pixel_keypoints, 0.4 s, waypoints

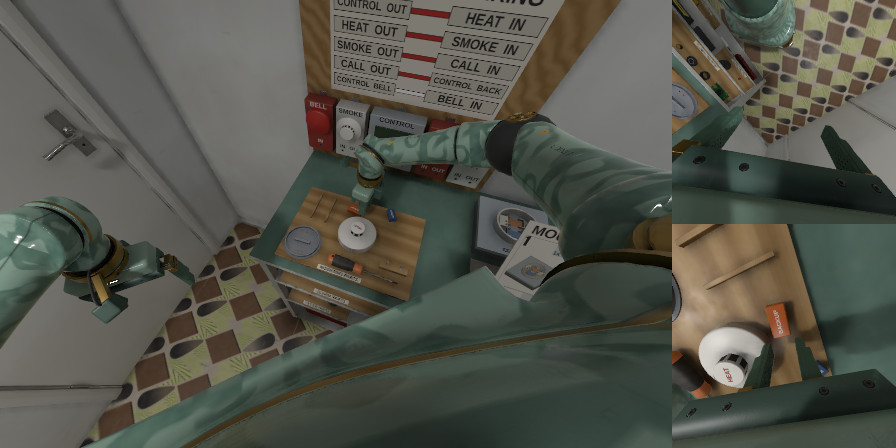R 90 -53 767, 1 55 84, 49 -73 47, 31. L -341 125 469, 0 54 84, -92 32 -21, 110. Base. Camera 1512, 0 -54 -84

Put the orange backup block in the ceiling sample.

R526420482517474479527453488 L271559500 B500500500
